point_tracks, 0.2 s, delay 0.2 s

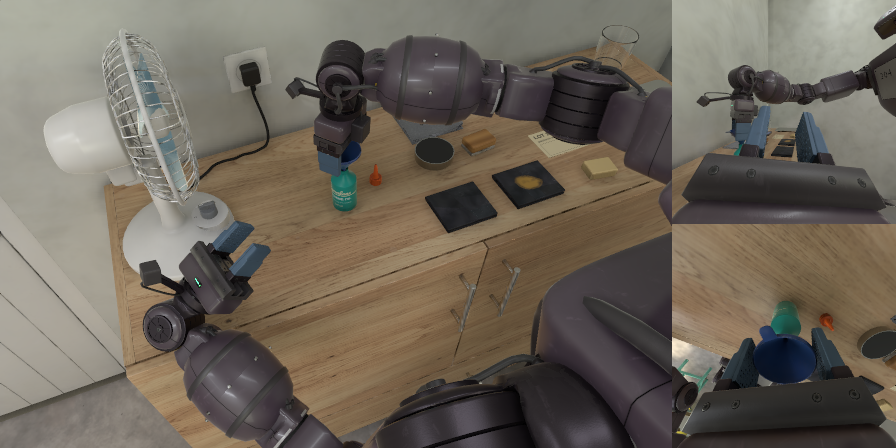R 7 -124 896, -1 62 79, 47 -69 55, 63. L -123 24 710, 67 -71 -22, 59 69 -41, 34. Camera 745, -5 -63 -77
0: (340.2, 98.5, 0.802)
1: (327.9, 168.0, 0.873)
2: (349.5, 139.1, 0.919)
10: (195.5, 297.7, 0.736)
11: (257.8, 254.0, 0.699)
12: (237.8, 227.0, 0.721)

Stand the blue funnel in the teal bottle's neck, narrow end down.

0: (339.8, 101.2, 0.805)
1: (327.9, 169.7, 0.877)
2: (348.9, 141.6, 0.922)
10: (195.5, 297.7, 0.736)
11: (257.7, 254.0, 0.699)
12: (237.7, 227.0, 0.721)
